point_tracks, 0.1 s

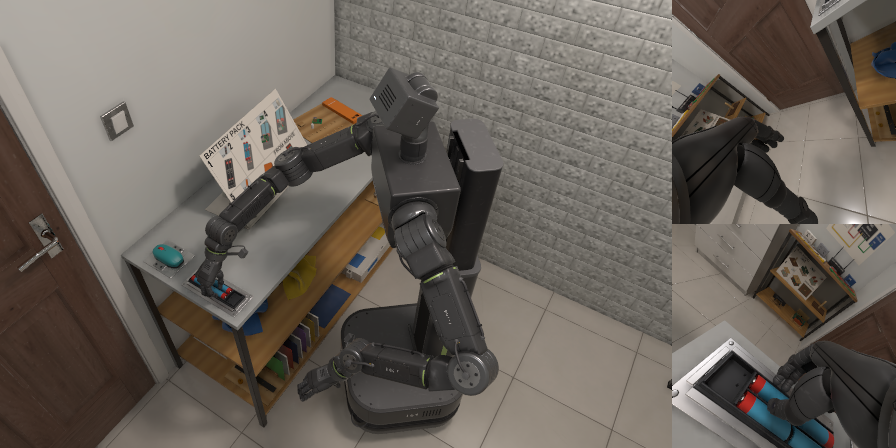R -358 198 1617, 7 62 78, -57 67 -48, 15, tips 13 25 104, 20 53 106, 5 53 105, -8 35 47, -18 35 43. L -44 445 1469, 1 67 74, 99 -10 7, 81, tips 13 10 103, 18 -89 104, 3 -89 105, -11 -90 102, -24 -88 86. Base. Camera 2116, -1 -67 -74
0: (205.4, 266.7, 1.523)
1: (219.6, 284.6, 1.625)
2: (211.7, 293.2, 1.608)
3: (0.013, 0.025, 0.104)
4: (0.020, 0.053, 0.106)
5: (0.005, 0.053, 0.105)
6: (-0.008, 0.035, 0.047)
7: (-0.018, 0.035, 0.043)
10: (317.3, 365.2, 1.381)
11: (337.3, 384.2, 1.473)
12: (300.5, 388.4, 1.466)
13: (0.013, 0.010, 0.103)
14: (0.018, -0.089, 0.104)
15: (0.003, -0.089, 0.105)
16: (-0.011, -0.090, 0.102)
17: (-0.024, -0.088, 0.086)
base: (0.000, 0.000, 0.000)

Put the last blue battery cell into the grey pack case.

0: (205.6, 266.0, 1.523)
1: (219.8, 284.2, 1.625)
2: (211.8, 292.8, 1.608)
10: (317.2, 365.2, 1.381)
11: (337.2, 384.1, 1.473)
12: (300.5, 388.4, 1.466)
